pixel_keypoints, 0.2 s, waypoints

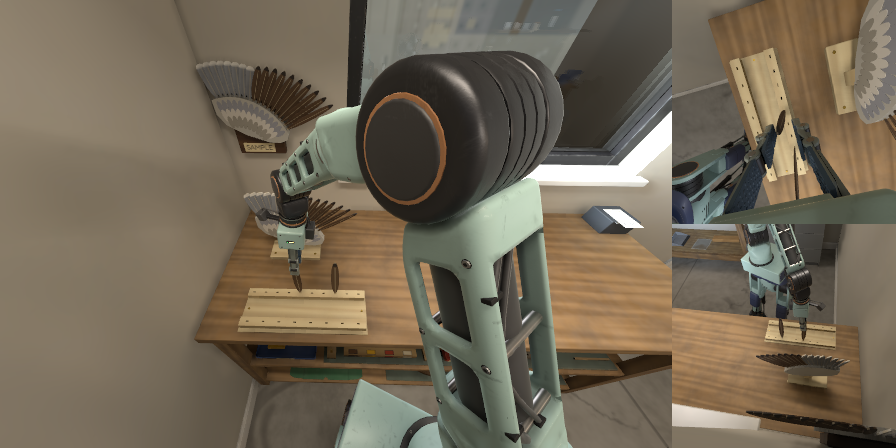R -117 116 653, -9 71 70, 2 -70 71, 30. Base. Head 24 45. Camera 737, 0 -71 -71

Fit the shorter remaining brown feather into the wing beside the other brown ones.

R458517500459561517459553484 B500500500
